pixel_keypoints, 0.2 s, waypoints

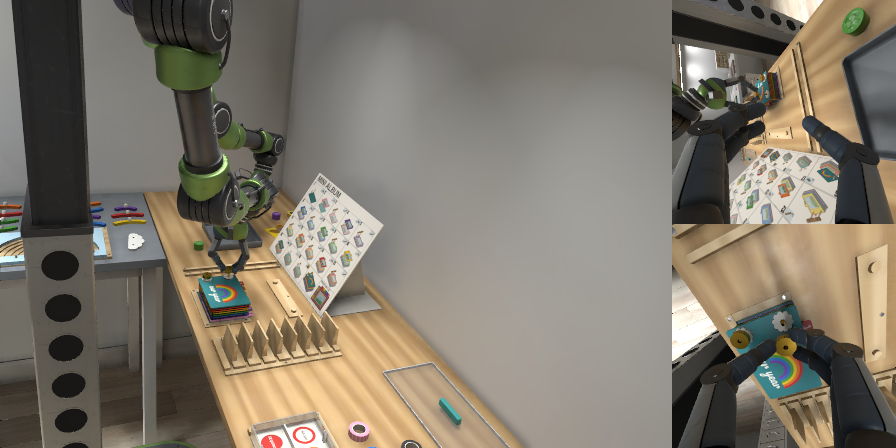R -290 115 1533, -12 91 39, 98 5 18, 14, tips 0 -16 144, 12 14 146, -12 16 146. L -281 -50 1776, -26 77 -59, -7 59 80, 40, tips 0 29 146, 12 -28 147, -12 -28 147. Base. Camera 1629, 12 -91 -39

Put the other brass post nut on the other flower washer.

R395501510389560511396560509t500513495i500488495m500490496 L423434500411484502410465498t500499500i500501500m500501500 B500500500
